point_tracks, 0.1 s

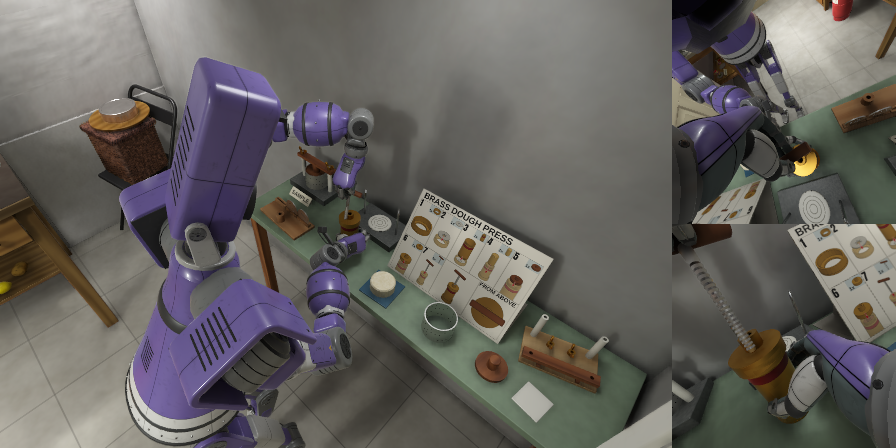R 47 34 1310, -12 -22 97, 99 -11 10, 54, tips 15 12 124, 24 81 125, 6 81 125, -10 43 56. L 38 -105 1174, 21 41 89, 53 -81 25, 11, tips 16 -34 125, 23 -60 125, 7 -60 125, -10 -43 56. Base. Camera 1854, -1 -70 -71
0: (355.0, 242.5, 1.194)
1: (338.0, 234.4, 1.307)
2: (359.6, 231.9, 1.314)
3: (0.015, 0.012, 0.124)
4: (0.024, 0.081, 0.125)
5: (0.006, 0.081, 0.125)
6: (-0.010, 0.043, 0.056)
10: (340.0, 166.8, 1.068)
11: (350.3, 184.3, 1.178)
12: (345.0, 192.2, 1.171)
13: (0.016, -0.034, 0.125)
14: (0.023, -0.060, 0.125)
15: (0.007, -0.060, 0.125)
16: (-0.010, -0.043, 0.056)
base: (0.000, 0.000, 0.000)

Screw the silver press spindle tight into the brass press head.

0: (355.1, 242.4, 1.194)
1: (340.2, 234.1, 1.307)
2: (357.4, 232.0, 1.313)
3: (0.016, 0.051, 0.113)
4: (0.022, 0.062, 0.122)
5: (0.006, 0.063, 0.121)
6: (-0.010, 0.042, 0.057)
10: (340.0, 166.1, 1.066)
11: (349.4, 185.0, 1.175)
12: (346.0, 190.2, 1.170)
13: (0.019, -0.059, 0.115)
14: (0.021, -0.046, 0.120)
15: (0.006, -0.050, 0.120)
